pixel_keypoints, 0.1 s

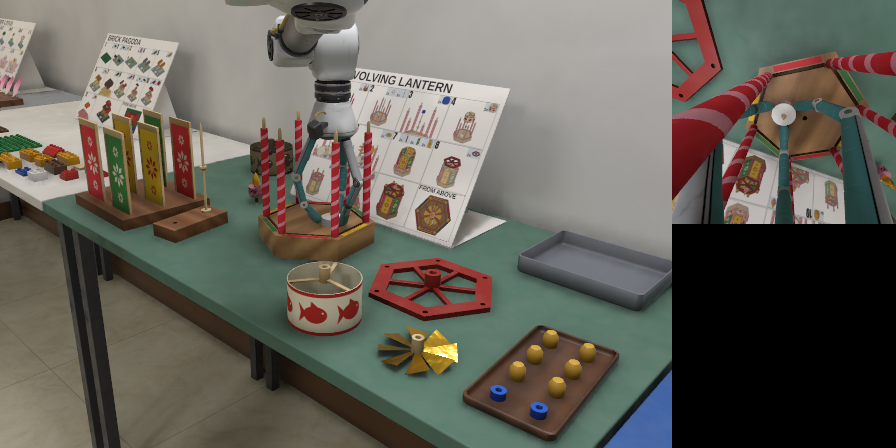R -7 -15 1120, -1 93 36, -65 -28 70, 39, tips 0 -26 199, 22 12 199, -23 13 199. Base. Camera 448, 1 -93 -36

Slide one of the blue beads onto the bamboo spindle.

R494369493506477492483462496t500497500i503502500m498501500 B500500500
